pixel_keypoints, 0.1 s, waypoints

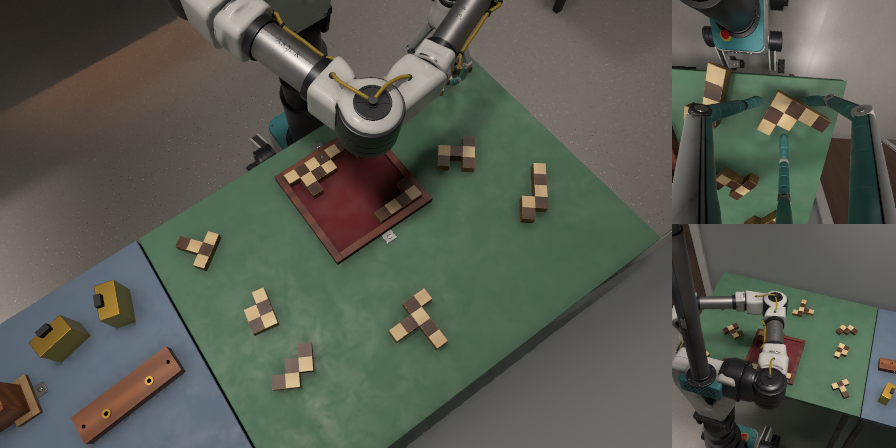R 236 -352 1143, 7 39 92, 99 -16 0, 73, tips 0 -43 199, 37 22 199, -37 21 199. Base. Camera 961, -7 -39 -92

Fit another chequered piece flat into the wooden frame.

R609215508580278508623268507t500500500i500500500m500500500 B500500500
